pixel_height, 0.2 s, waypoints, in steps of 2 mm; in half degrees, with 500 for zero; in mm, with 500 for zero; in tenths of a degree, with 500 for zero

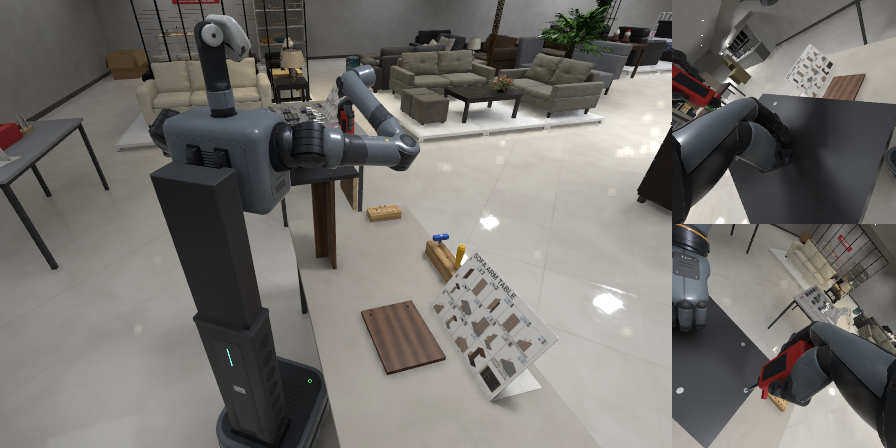R 37 437 1360, 4 100 0, -44 1 90, 38, tips 18 20 123, 26 71 124, 6 78 125, -14 68 121. L -173 581 1303, 11 99 -2, -94 12 31, 10, tips 17 -34 124, 25 -60 125, 6 -60 125, -14 -60 121. Base. Camera 1799, -1 56 83, 100 1 0

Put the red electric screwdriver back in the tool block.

R347127676498505500485t514549476i498477493m499476492r500500500 L296168602498500500505t504505502i500500500m500500500r499499500 B500500500
